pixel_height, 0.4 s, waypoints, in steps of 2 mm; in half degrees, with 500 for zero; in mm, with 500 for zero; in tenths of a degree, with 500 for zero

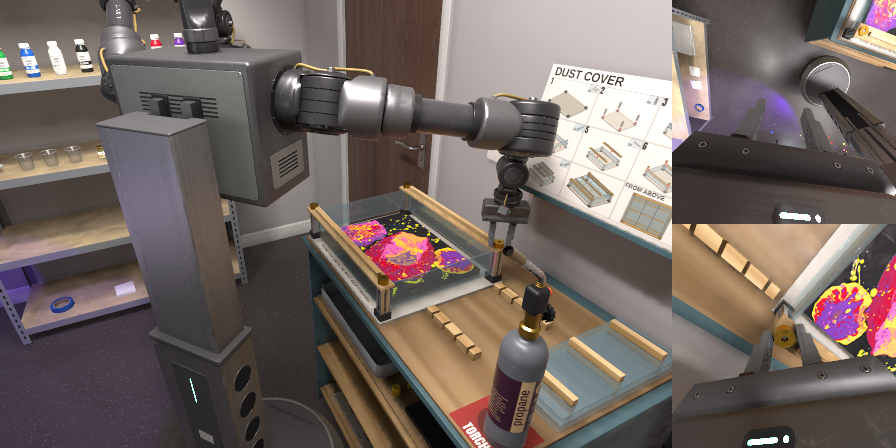R 424 616 994, 0 100 0, -98 0 22, 33. L -354 284 1395, 0 100 0, 45 0 -89, 50. Base. Camera 1588, -2 48 88, 100 3 0

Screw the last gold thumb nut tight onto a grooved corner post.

R498241486500395500500 L227094652 B500500500
